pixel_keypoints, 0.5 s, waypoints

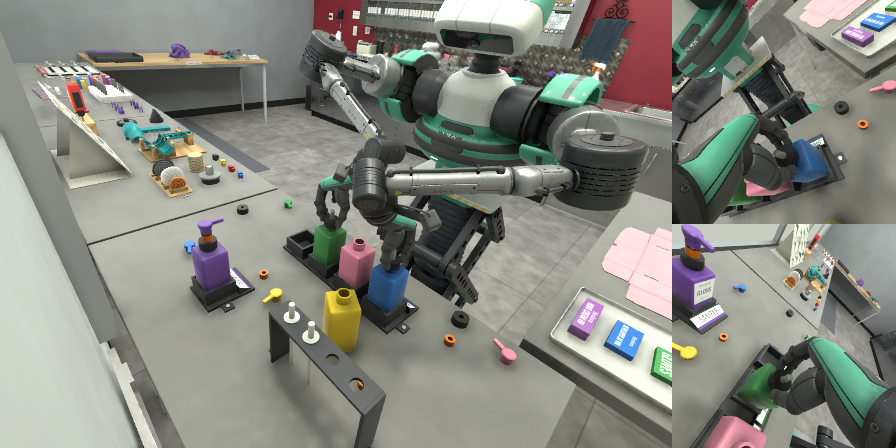R -10 -13 780, -9 84 53, -73 -42 54, 27, tips 15 25 124, 23 66 125, 6 68 126, -10 42 56, -22 42 51. L 115 72 667, -7 84 54, -65 37 -66, 28, tips 14 -25 124, 24 -68 125, 6 -69 125, -11 -43 56, -22 -42 51. Base. Camera 561, 8 -84 -53

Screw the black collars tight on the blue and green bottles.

R499421500504498500485484501t500499500i500502500m500501500r500500500l500500500 L566475499548562495561543504t500501500i500499500m500498500r500500500l501500500 B500500500
